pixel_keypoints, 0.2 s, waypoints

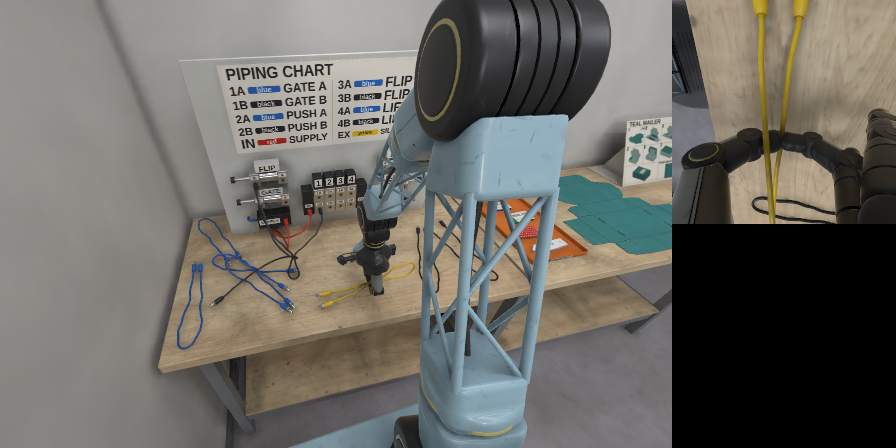R 106 183 887, 2 74 67, -21 -65 73, 0, tips 0 -13 157, 30 108 170, 0 5 158, -30 94 176. Base. Head -16 40. Camera 750, 0 -77 -64

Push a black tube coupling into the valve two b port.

R538554516536595515534587515t500516489i500500500m500476483 B500500500
